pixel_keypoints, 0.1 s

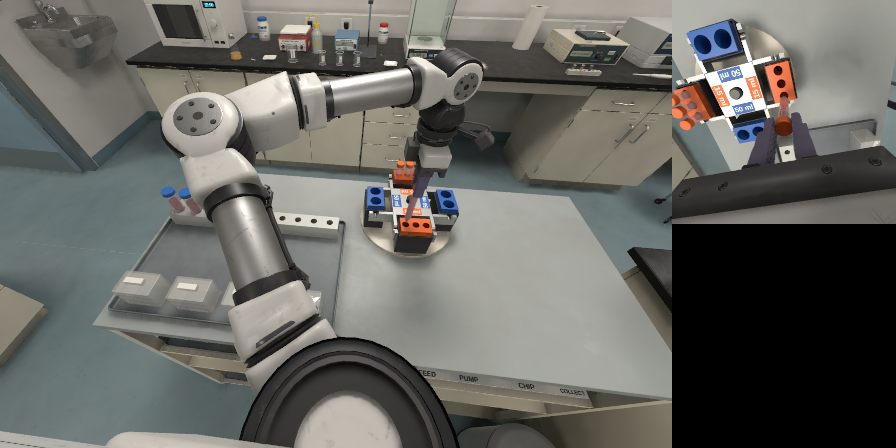R 179 -80 566, 0 64 77, -7 76 -64, 20. Base. Head 6 50. Camera 610, 0 -64 -77

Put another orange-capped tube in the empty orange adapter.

R592383527577448511578457534 B500500500
